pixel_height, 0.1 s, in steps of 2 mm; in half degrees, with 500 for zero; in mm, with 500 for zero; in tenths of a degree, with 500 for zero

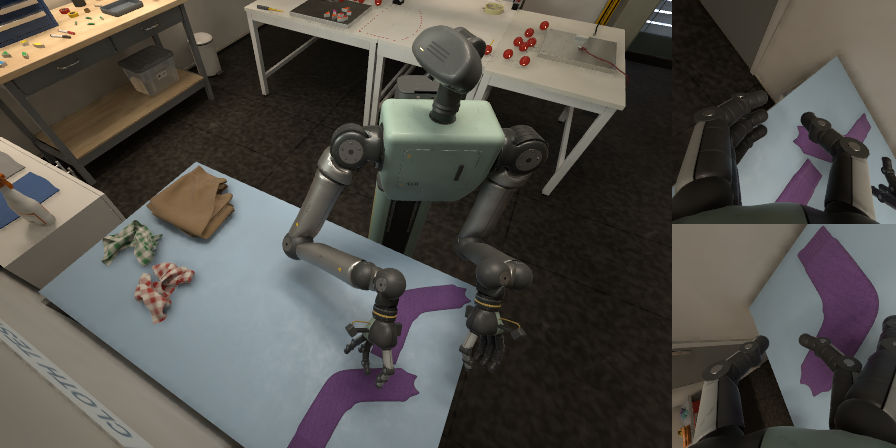R 95 857 177, -16 65 -74, -43 62 65, 34, tips 0 -27 145, 23 102 129, 0 25 146, -23 103 129. L 361 858 206, -11 69 -72, -88 -41 -25, 38, tips 0 29 145, 23 -27 147, 0 -27 147, -23 -27 146. Base. Camera 1824, 0 80 60, 100 0 0

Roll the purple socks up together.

R372374483500501499501t500500500i500500500m500500500r500500500 L476362483500500500501t500500500i500500500m500500500r500500500 B500500500
